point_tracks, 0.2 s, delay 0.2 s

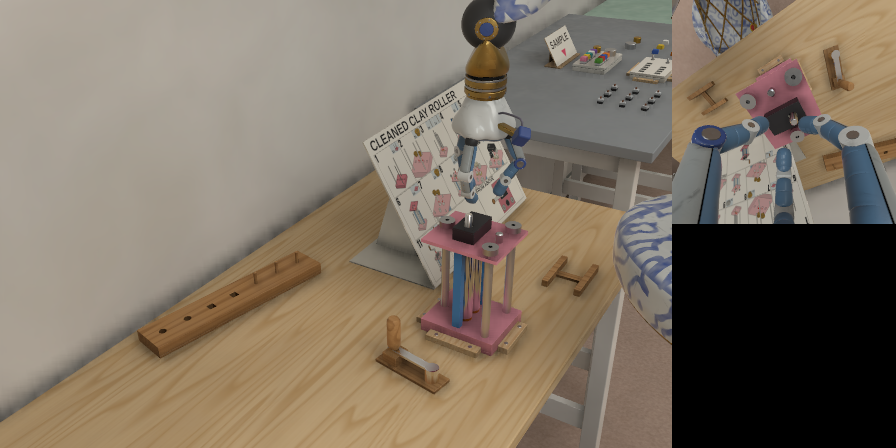R 221 -56 1149, 5 88 48, -99 0 10, 38, tips 0 -27 146, 23 13 147, -23 13 146. Base. Camera 785, -5 -87 -48
0: (483.1, 112.2, 1.091)
1: (498.4, 186.2, 1.146)
2: (460.2, 186.3, 1.152)
3: (0.000, -0.027, 0.146)
4: (0.023, 0.013, 0.147)
5: (-0.023, 0.013, 0.146)
base: (0.000, 0.000, 0.000)

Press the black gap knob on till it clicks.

0: (482.3, 112.2, 1.093)
1: (497.9, 186.1, 1.147)
2: (459.5, 186.2, 1.153)
3: (0.000, -0.027, 0.147)
4: (0.024, 0.013, 0.147)
5: (-0.023, 0.014, 0.146)
base: (0.049, 0.001, -0.022)
